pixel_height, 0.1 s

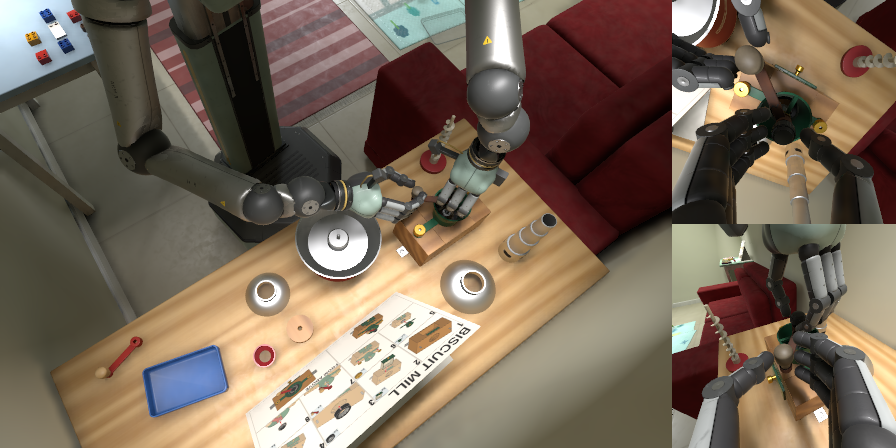R 175 785 394, 93 31 21, 22 -1 -98, 22, tips 0 -21 145, 23 19 147, 0 19 147, -23 19 147. L 273 781 390, -1 100 0, 54 0 84, 37, tips 0 28 145, 23 -24 146, 0 -26 147, -23 -24 147. Base. Camera 977, 2 92 38, 100 -2 0

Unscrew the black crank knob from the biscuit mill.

R410191191500500500499t500500500i500500500m500499500r500500500 L458193195500555500498t500499500i500499500m500501500r500499500 B500500500
